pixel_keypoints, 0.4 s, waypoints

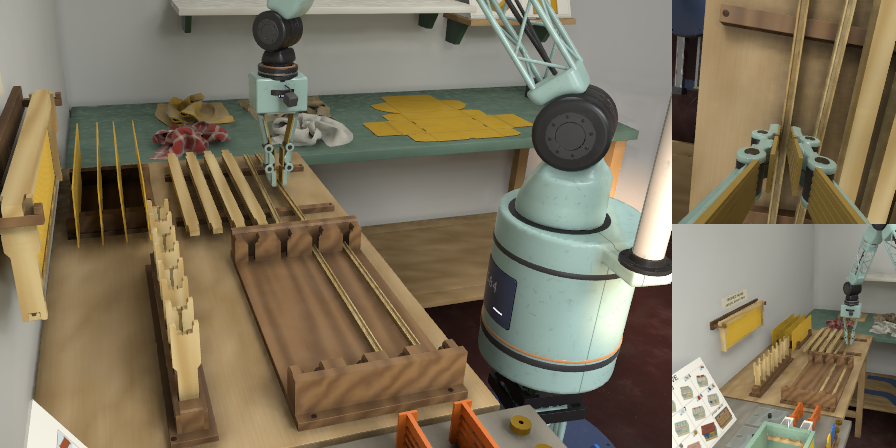R -139 -116 1602, -4 90 42, -94 11 -31, 11. Base. Camera 621, 4 -90 -42

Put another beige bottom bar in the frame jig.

R441347496445420495437421497 B500500500
